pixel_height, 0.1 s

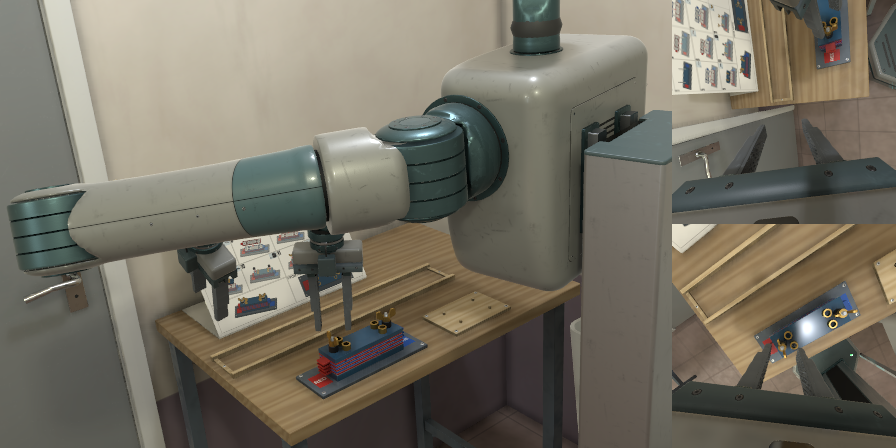R -76 743 1339, -3 100 1, 100 3 -6, 46. L -290 635 1270, -15 88 45, 56 45 -70, 66. Base. Camera 864, -4 37 93, 100 9 0

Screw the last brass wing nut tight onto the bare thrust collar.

R342302158503500515500 L209298230500500500500 B500500500
